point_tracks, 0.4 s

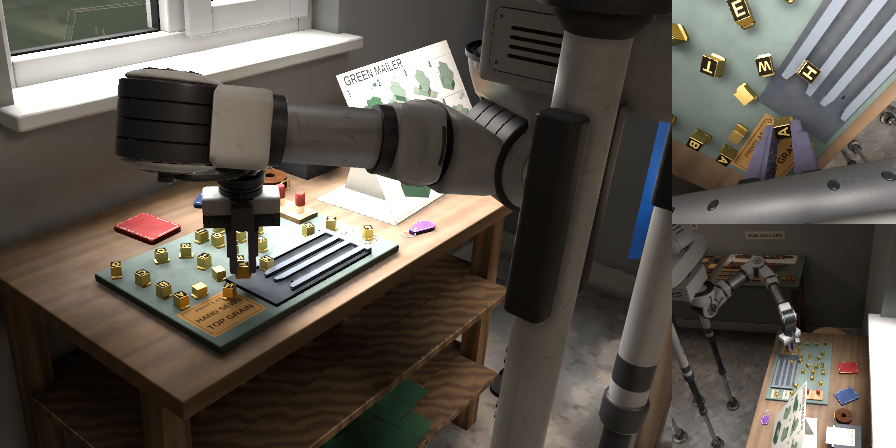R -142 61 1129, -3 90 44, 99 -3 14, 17. Base. Camera 618, 3 -90 -44
0: (240.0, 190.6, 1.077)
1: (229.6, 263.6, 1.126)
2: (254.1, 262.6, 1.132)
base: (0.000, 0.000, 0.000)

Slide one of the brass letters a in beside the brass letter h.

0: (246.7, 183.3, 1.100)
1: (243.3, 252.7, 1.157)
2: (253.4, 256.4, 1.147)
